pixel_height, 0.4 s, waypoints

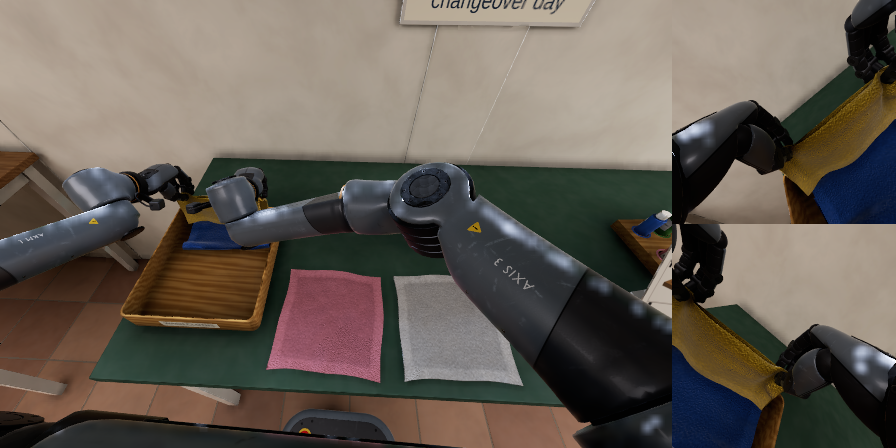R -219 493 504, -3 95 30, -7 -30 95, 3, tips 18 41 122, 25 61 125, 6 61 125, -13 54 121. L -398 488 509, 4 96 29, -13 29 -95, 1, tips 17 -42 122, 25 -60 125, 6 -59 125, -13 -53 121. Base. Head 4 50. Camera 628, 0 77 64, 100 0 0

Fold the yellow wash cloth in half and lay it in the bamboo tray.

R254200119501500500497t504527486i498479492m500489495r500500500 L187198125501500500499t504474487i498521491m500511495r500500500 B500500500 E500500
